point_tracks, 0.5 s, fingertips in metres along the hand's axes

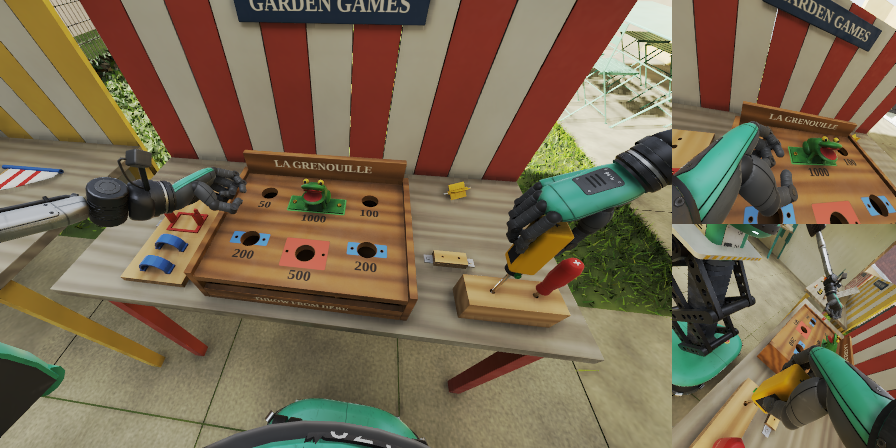R 325 32 415, 0 65 76, -100 1 -1, 33, tips 27 24 124, 20 74 126, 3 70 125, -13 63 121, -28 66 109. L -193 -55 552, 83 34 44, 3 77 -64, 10, tips 17 -29 106, 18 -65 108, 6 -44 74, -10 -40 66, -22 -40 59. Base. Head 8 45. Camera 1334, -1 -65 -76
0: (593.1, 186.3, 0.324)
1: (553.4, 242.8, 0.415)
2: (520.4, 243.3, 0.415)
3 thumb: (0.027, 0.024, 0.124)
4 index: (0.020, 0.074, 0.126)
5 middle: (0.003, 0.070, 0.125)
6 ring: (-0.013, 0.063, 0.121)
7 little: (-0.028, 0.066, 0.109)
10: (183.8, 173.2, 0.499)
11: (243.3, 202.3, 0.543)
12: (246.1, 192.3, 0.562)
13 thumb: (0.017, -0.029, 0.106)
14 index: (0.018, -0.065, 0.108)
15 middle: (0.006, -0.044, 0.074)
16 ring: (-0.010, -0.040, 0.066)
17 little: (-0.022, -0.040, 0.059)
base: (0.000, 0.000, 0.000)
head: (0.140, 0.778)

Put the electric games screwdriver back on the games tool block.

0: (575.6, 205.8, 0.345)
1: (537.6, 254.8, 0.437)
2: (514.8, 255.3, 0.437)
3 thumb: (0.022, 0.064, 0.107)
4 index: (0.020, 0.046, 0.118)
5 middle: (0.004, 0.058, 0.121)
6 ring: (-0.012, 0.061, 0.121)
7 little: (-0.027, 0.066, 0.109)
10: (183.6, 173.3, 0.499)
11: (243.2, 202.3, 0.542)
12: (246.0, 192.4, 0.562)
head: (0.140, 0.776)
